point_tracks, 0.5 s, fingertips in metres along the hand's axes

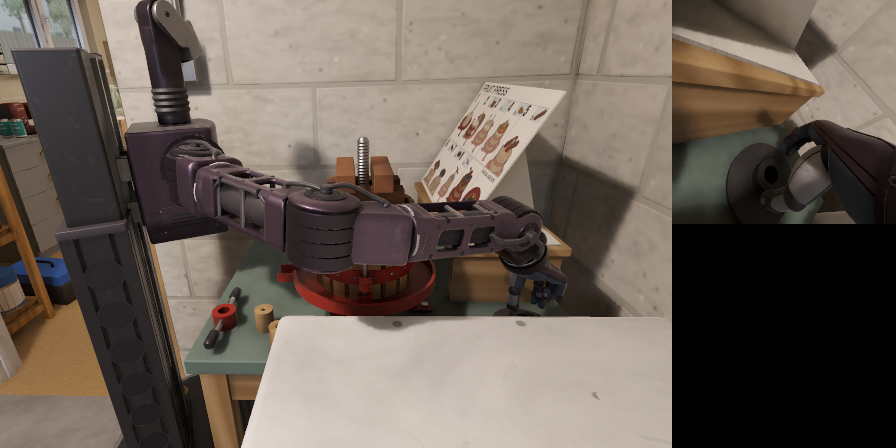R 321 139 641, 3 93 38, 87 -20 44, 52, tips 12 7 104, 20 71 105, 6 72 105, -8 34 55, -17 32 50. Base. Camera 423, -3 -93 -38
0: (538.0, 240.6, 0.596)
1: (511.1, 311.7, 0.626)
2: (538.9, 299.0, 0.657)
3 thumb: (0.012, 0.007, 0.104)
4 index: (0.020, 0.071, 0.105)
5 middle: (0.006, 0.072, 0.105)
6 ring: (-0.008, 0.034, 0.055)
7 little: (-0.017, 0.032, 0.050)
base: (0.000, 0.000, 0.000)

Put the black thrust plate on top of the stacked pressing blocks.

0: (534.9, 254.8, 0.605)
1: (508.7, 324.5, 0.634)
2: (535.7, 310.8, 0.667)
4 index: (0.020, 0.072, 0.105)
7 little: (-0.018, 0.033, 0.049)
